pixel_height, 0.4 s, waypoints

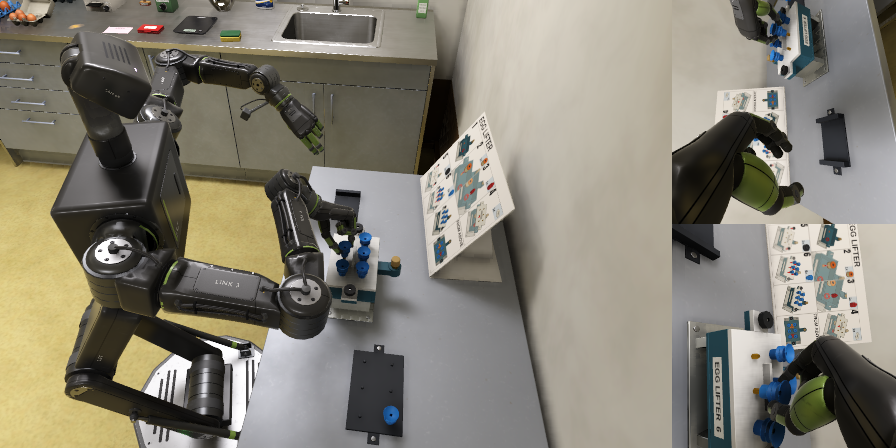R 27 789 729, 30 87 -40, 79 0 61, 12, tips 15 27 124, 15 63 125, 7 45 63, -10 43 56, -22 42 51. L -59 738 1078, 47 85 25, -47 0 88, 39, tips 16 -20 124, 23 -73 125, 7 -74 125, -10 -40 66, -21 -39 59. Base. Camera 938, 1 70 71, 100 -1 0

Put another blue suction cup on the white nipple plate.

R343248135500500500488t502520493i503480492r500500500l500500500 L313144200500500500499t501500500i500501500m500501500r500500500l500500500
